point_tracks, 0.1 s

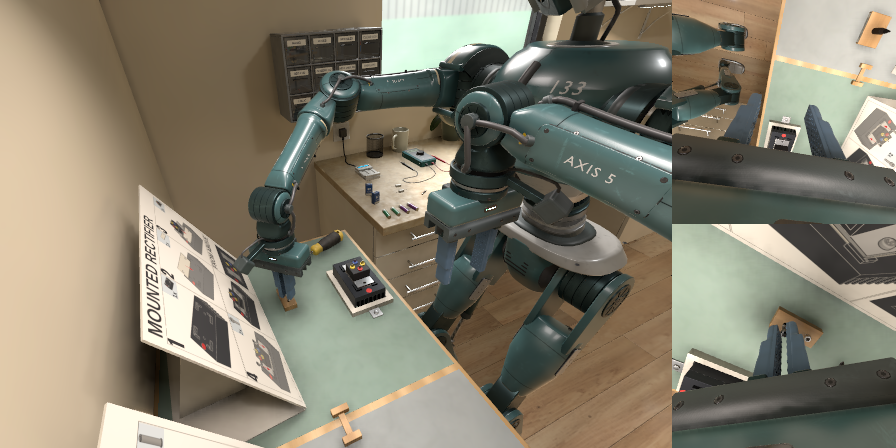R -104 142 694, 6 84 54, -93 -15 34, 8. L 175 61 458, 4 85 53, -92 24 -32, 51. Base. Camera 528, -5 -84 -54
0: (277.1, 244.7, 0.629)
1: (291.7, 292.1, 0.689)
2: (280.1, 289.1, 0.698)
10: (476.5, 188.8, 0.394)
11: (439.8, 273.9, 0.447)
12: (480.2, 259.4, 0.469)
base: (0.000, 0.000, 0.000)

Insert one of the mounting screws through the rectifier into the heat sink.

0: (281.9, 230.2, 0.612)
1: (296.2, 279.5, 0.673)
2: (284.7, 277.6, 0.680)
10: (476.9, 188.6, 0.394)
11: (440.1, 273.8, 0.447)
12: (480.5, 259.3, 0.469)
